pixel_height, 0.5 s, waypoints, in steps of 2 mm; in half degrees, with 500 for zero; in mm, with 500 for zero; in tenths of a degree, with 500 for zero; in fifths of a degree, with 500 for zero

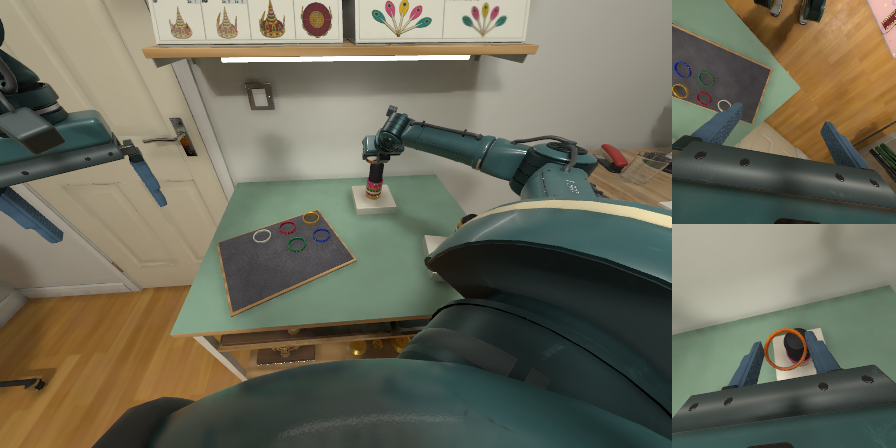R 129 340 697, -7 67 74, 100 1 9, 58. L -316 202 239, 0 100 0, -79 0 -62, 110. Base. Head -38 43. Camera 1353, 0 68 73, 100 0 0

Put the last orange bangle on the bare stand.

R378152506500505500496 L108212575
